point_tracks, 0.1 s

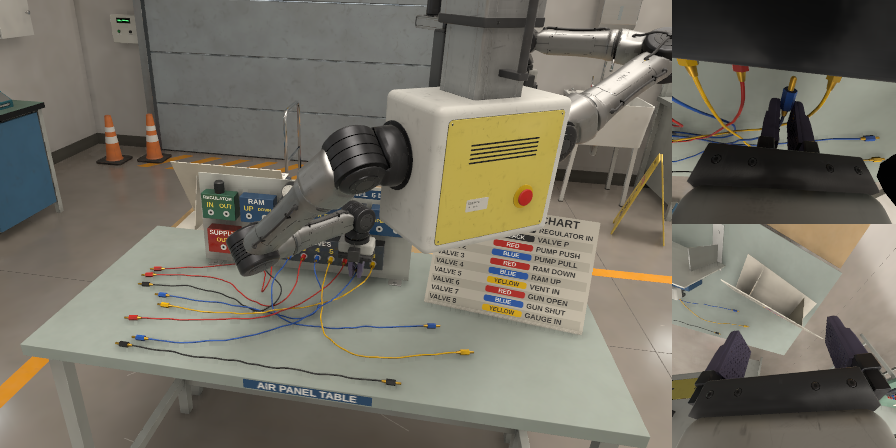R 492 -326 1430, -2 90 43, 91 -16 39, 94. L 58 133 1464, -1 88 48, 97 12 -21, 13. Base. Camera 828, 3 -90 -43
0: (519.1, 61.4, 1.379)
1: (495.3, 107.6, 1.408)
2: (527.0, 104.7, 1.452)
10: (356.3, 232.8, 1.407)
11: (360.8, 270.2, 1.461)
12: (349.5, 268.6, 1.468)
base: (0.000, 0.000, 0.000)

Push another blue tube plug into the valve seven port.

0: (519.1, 61.4, 1.379)
1: (495.4, 107.5, 1.408)
2: (527.0, 104.7, 1.452)
10: (357.0, 231.7, 1.421)
11: (359.0, 268.2, 1.477)
12: (352.2, 267.4, 1.480)
